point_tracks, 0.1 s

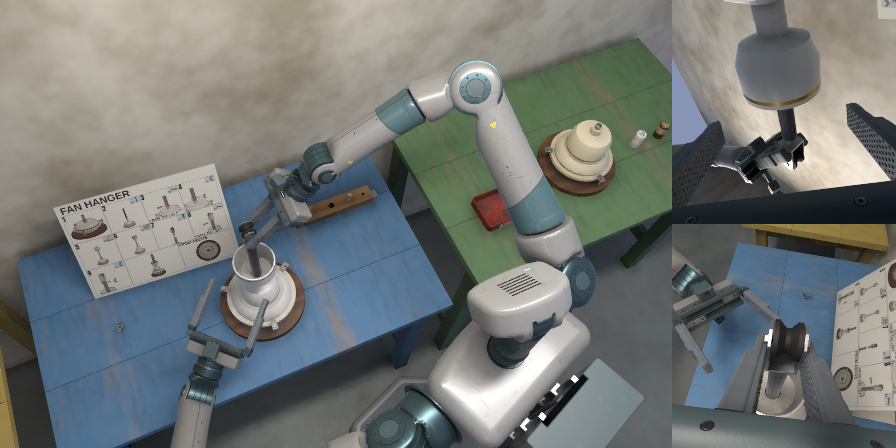R -198 28 1422, -66 59 46, -41 -80 43, 32. L -234 167 1497, 35 -93 12, -93 -33 17, 128. Base. Camera 1655, 2 -48 -88
0: (280.4, 203.4, 1.366)
1: (251.8, 244.8, 1.411)
2: (243.7, 226.3, 1.433)
10: (218.3, 340.6, 1.482)
11: (209.4, 282.1, 1.509)
12: (265.3, 303.7, 1.485)
base: (0.000, 0.000, 0.000)

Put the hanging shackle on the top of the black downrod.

0: (280.8, 205.0, 1.372)
1: (249.8, 240.5, 1.424)
2: (246.7, 233.4, 1.432)
10: (218.3, 340.6, 1.482)
11: (209.4, 282.1, 1.509)
12: (265.4, 303.7, 1.485)
